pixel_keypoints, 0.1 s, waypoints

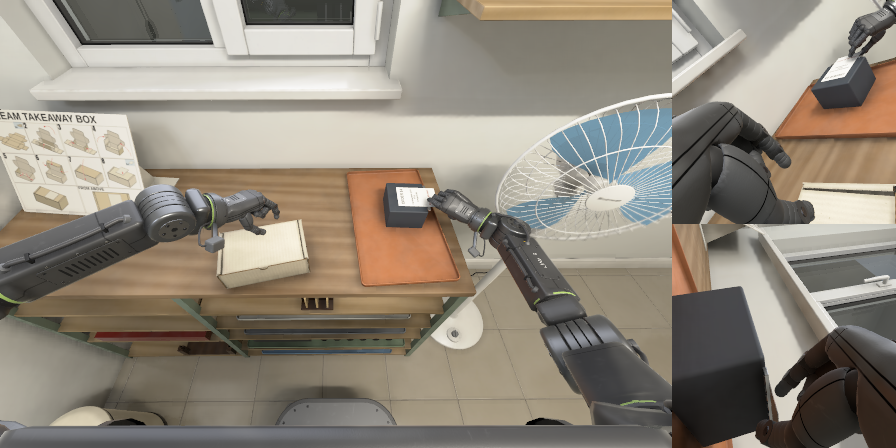R 282 -60 749, -27 -29 92, -80 -47 -38, 13, tips 13 21 104, 13 57 106, 5 37 63, -8 34 55, -18 33 50. L -146 -2 568, 29 47 83, -59 77 -23, 19, tips 12 -17 105, 13 -61 105, 6 -37 63, -8 -34 55, -18 -32 50. Base. Head 0 52. Camera 1403, 0 -62 -78

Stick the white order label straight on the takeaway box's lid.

R626483501601473503592462499t500500500i500501500m500500500r500500500l501500500 L398450500427507500438487500t500500500m500500500r500500500l500500500 B500500500 E497497
